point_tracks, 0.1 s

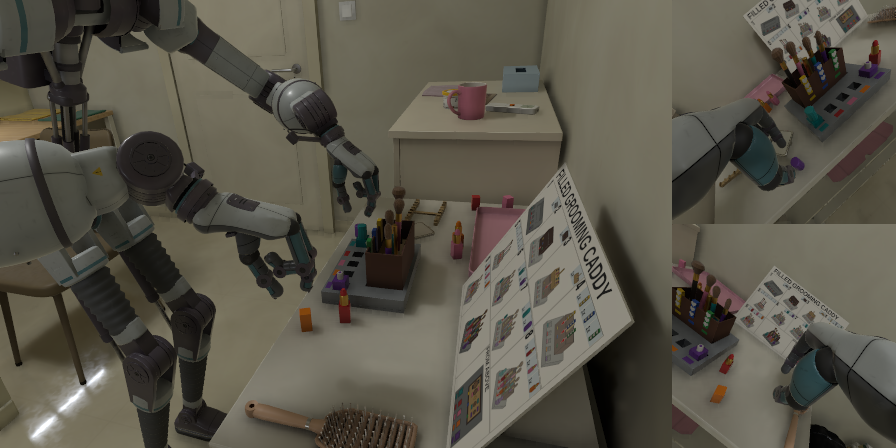R -70 89 687, 29 88 39, 95 -20 -25, 13, tips 22 35 154, 23 82 155, 9 54 93. L 53 -40 1111, 7 90 43, -85 -17 51, 21, tips 21 -29 153, 23 -86 154, 9 -54 93. Base. Camera 528, -7 -90 -44
0: (260.2, 211.7, 0.640)
1: (278.2, 284.4, 0.691)
2: (298.7, 280.7, 0.682)
3: (0.022, 0.035, 0.154)
4: (0.023, 0.082, 0.155)
5: (0.009, 0.054, 0.093)
10: (354.2, 159.1, 1.059)
11: (349.8, 205.3, 1.121)
12: (364.4, 207.9, 1.100)
13: (0.021, -0.029, 0.153)
14: (0.023, -0.086, 0.154)
15: (0.009, -0.054, 0.093)
base: (0.000, 0.000, 0.000)

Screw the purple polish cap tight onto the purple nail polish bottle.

0: (260.1, 211.6, 0.640)
1: (278.0, 284.4, 0.691)
2: (298.7, 280.6, 0.682)
4: (0.023, 0.083, 0.155)
10: (354.5, 161.3, 1.060)
11: (349.9, 207.2, 1.123)
12: (364.5, 209.9, 1.102)
15: (0.009, -0.054, 0.092)
